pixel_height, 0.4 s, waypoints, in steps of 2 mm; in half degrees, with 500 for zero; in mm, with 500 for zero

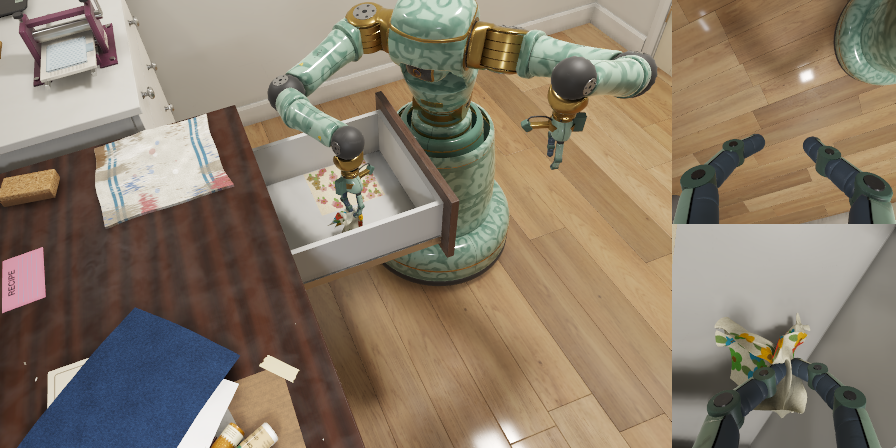R -55 884 791, -3 98 -20, 74 -11 -66, 0, tips 0 -3 97, 0 8 98. L 322 714 735, 0 100 0, 10 0 100, 22, tips 0 17 97, 0 -16 97. Camera 1528, -8 76 65, 99 10 0

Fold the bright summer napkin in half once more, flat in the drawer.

R350210321505428508500t500514493i500480489 L551158407500500500501t500500500i500500500
